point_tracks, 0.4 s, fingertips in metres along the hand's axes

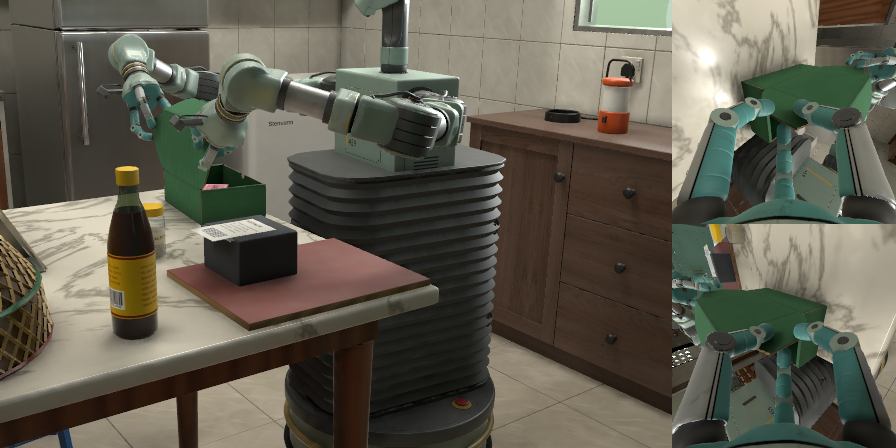R -404 -212 1792, 37 81 -46, 13 45 88, 26, tips 0 -21 147, 18 11 147, -18 11 147. L -244 -135 1525, -40 42 81, -69 -72 3, 26, tips 0 21 147, 18 -10 147, -18 -10 147. Base. Camera 453, 2 -96 -27
0: (140.1, 88.6, 1.847)
1: (150.4, 122.0, 1.771)
2: (157.2, 133.4, 1.812)
3 thumb: (0.000, -0.021, 0.147)
4 index: (0.018, 0.011, 0.147)
5 middle: (-0.018, 0.011, 0.147)
10: (224.9, 118.2, 1.428)
11: (198.2, 143.0, 1.526)
12: (214.7, 160.4, 1.525)
13 thumb: (0.000, 0.021, 0.147)
14 index: (0.018, -0.010, 0.147)
15 middle: (-0.018, -0.010, 0.147)
base: (0.000, 0.000, 0.000)

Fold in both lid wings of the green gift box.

0: (141.0, 91.0, 1.844)
1: (151.4, 124.7, 1.768)
2: (158.1, 135.9, 1.808)
3 thumb: (0.000, -0.019, 0.147)
4 index: (0.016, 0.010, 0.147)
5 middle: (-0.016, 0.010, 0.147)
10: (223.1, 121.6, 1.436)
11: (196.8, 146.3, 1.534)
12: (212.8, 163.2, 1.533)
13 thumb: (0.000, 0.019, 0.147)
14 index: (0.016, -0.009, 0.147)
15 middle: (-0.016, -0.009, 0.147)
